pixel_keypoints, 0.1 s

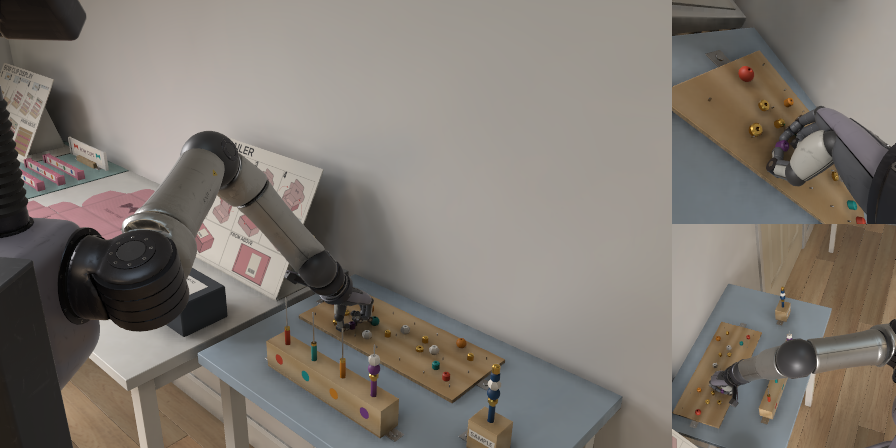R 33 209 1380, 1 91 41, 76 -27 59, 4, tips 14 25 90, 15 48 92, 6 37 60, -8 34 54. Base. Camera 764, -1 -91 -41

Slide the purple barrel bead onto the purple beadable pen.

R517562485513645487520640485t500501500i500498499m500500499r500500499 B500500500
